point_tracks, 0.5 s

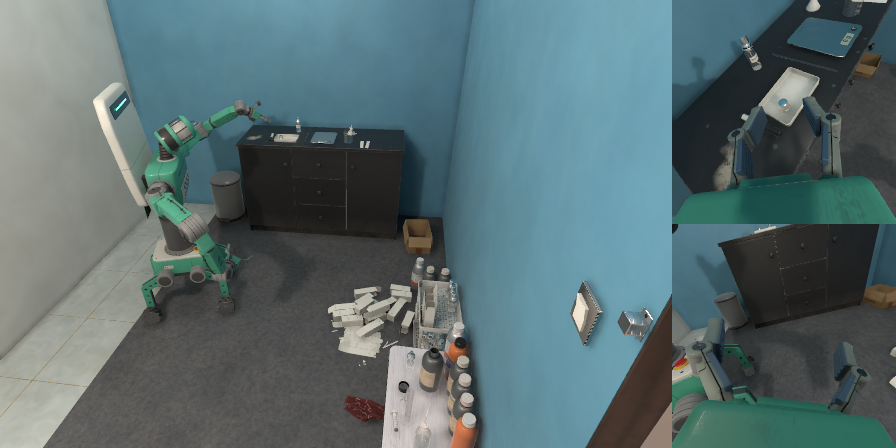R -512 146 2215, 22 -46 86, 89 46 1, 116. L -474 -721 2850, 71 19 68, 55 44 -71, 47. Base. Camera 1843, -1 -85 -53
0: (230.0, 262.3, 2.112)
1: (228.5, 244.4, 2.214)
2: (251.1, 255.9, 2.216)
10: (251.8, 112.4, 2.769)
11: (268.7, 120.2, 2.826)
12: (264.4, 117.7, 2.873)
base: (0.000, 0.000, 0.000)

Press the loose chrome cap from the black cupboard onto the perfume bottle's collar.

0: (229.9, 262.2, 2.112)
1: (228.5, 244.4, 2.214)
2: (251.0, 255.9, 2.216)
10: (255.8, 116.1, 2.803)
11: (272.3, 123.6, 2.860)
12: (268.1, 121.1, 2.908)
